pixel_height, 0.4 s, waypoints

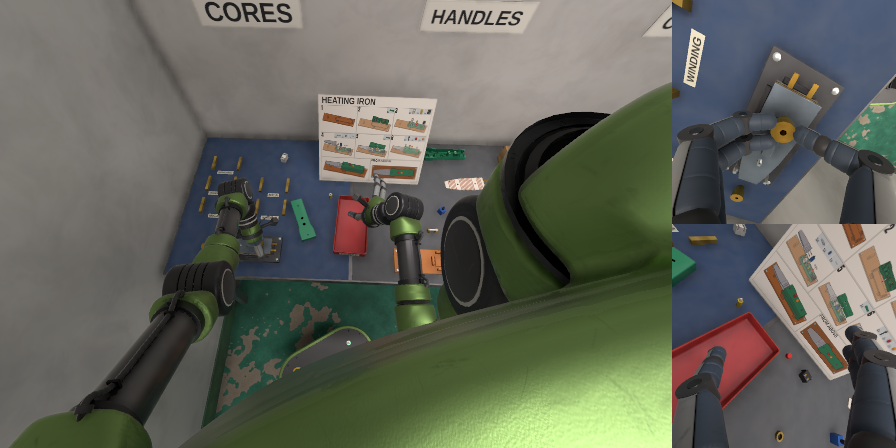R 94 793 497, -15 58 80, 59 -60 54, 126, tips 0 -75 146, 12 74 147, -12 74 147. L -258 897 372, -1 100 2, 35 2 -94, 16, tips 0 18 129, 12 -16 130, -12 -16 130. Base. Head -28 63. Camera 945, 0 89 45, 100 0 0

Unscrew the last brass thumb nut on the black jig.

R364196151t500500500i500500500m500500500 L259243049499380499485t500492496i500504498m500504498 B500500500
